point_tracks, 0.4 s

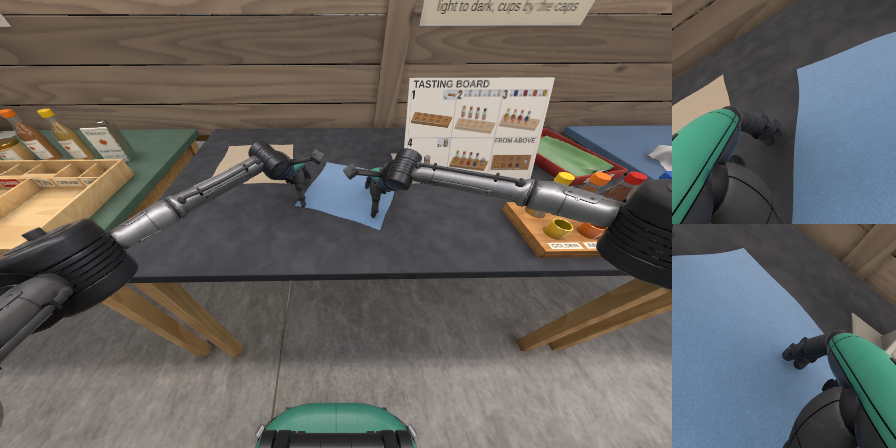R 106 -72 658, -6 61 79, 0 -79 61, 96, tips 16 -9 122, 24 106 124, 6 106 125, -10 40 66, -21 39 60. L -96 -108 691, 18 59 79, 0 80 -60, 96, tips 15 12 123, 24 -106 124, 7 -106 126, -10 -40 66, -21 -39 60. Base. Head 0 38. Camera 449, 0 -68 -73
0: (380.1, 165.3, 0.563)
1: (373.0, 213.6, 0.623)
2: (369.1, 184.8, 0.693)
3: (0.016, -0.009, 0.122)
4: (0.024, 0.106, 0.124)
5: (0.006, 0.106, 0.125)
6: (-0.010, 0.040, 0.066)
7: (-0.021, 0.039, 0.060)
10: (290.9, 155.8, 0.596)
11: (302.2, 201.9, 0.656)
12: (305.2, 175.3, 0.725)
13: (0.015, 0.012, 0.123)
14: (0.024, -0.106, 0.124)
15: (0.007, -0.106, 0.126)
16: (-0.010, -0.040, 0.066)
17: (-0.021, -0.039, 0.060)
base: (0.000, 0.000, 0.000)
head: (0.001, 0.665)

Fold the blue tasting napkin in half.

0: (380.1, 165.6, 0.563)
1: (372.8, 212.0, 0.627)
2: (369.3, 186.4, 0.689)
3: (0.015, 0.002, 0.126)
4: (0.024, 0.096, 0.125)
5: (0.006, 0.100, 0.125)
6: (-0.010, 0.040, 0.065)
10: (290.7, 155.5, 0.594)
11: (302.2, 200.5, 0.658)
12: (304.9, 176.1, 0.721)
13: (0.015, 0.000, 0.125)
14: (0.024, -0.096, 0.125)
15: (0.007, -0.100, 0.126)
